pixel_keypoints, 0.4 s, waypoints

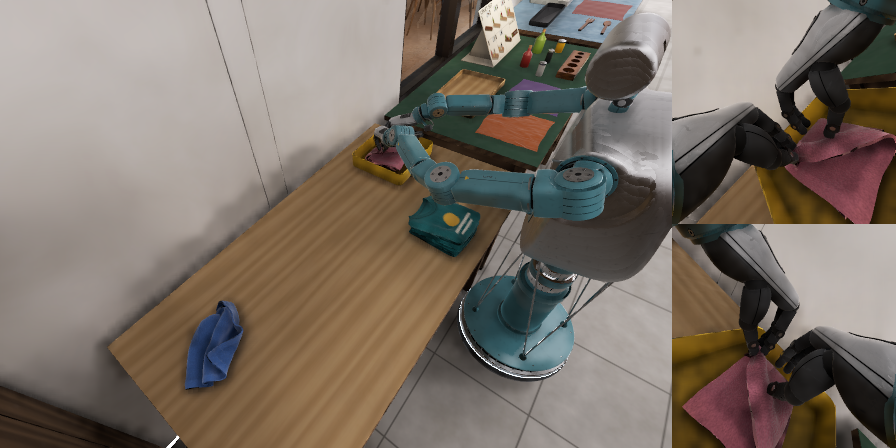R 224 -334 1382, -23 66 71, -92 -39 7, 26, tips 15 27 124, 22 66 125, 4 69 125. L 184 -305 1355, 4 39 92, 52 78 -36, 0, tips 16 -38 126, 23 -52 126, 4 -50 126. Base. Camera 1719, -7 -66 -75

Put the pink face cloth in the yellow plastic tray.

R567334491562377491549370492t500498500i499503501m500501500 L548355500t500483494i497511496m500505498
